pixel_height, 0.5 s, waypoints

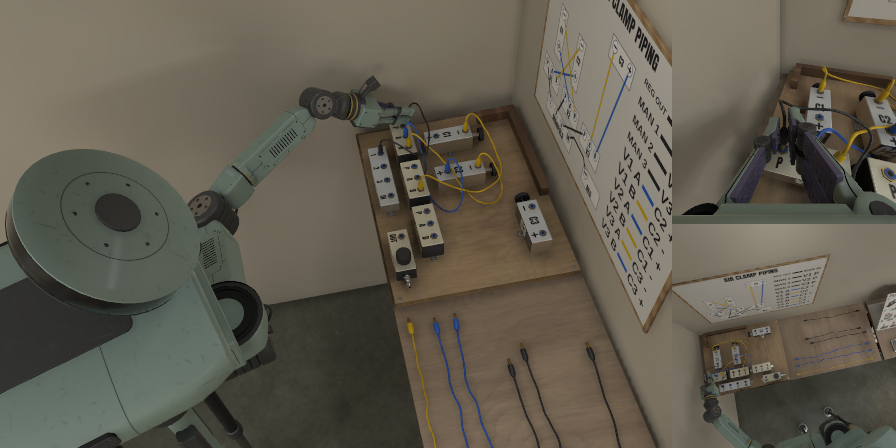R 24 1214 1242, 81 51 29, 35 -3 -93, 10. Base. Camera 1326, -10 80 60, 99 12 0

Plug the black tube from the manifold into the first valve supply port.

R401115103500500501490 B500500500
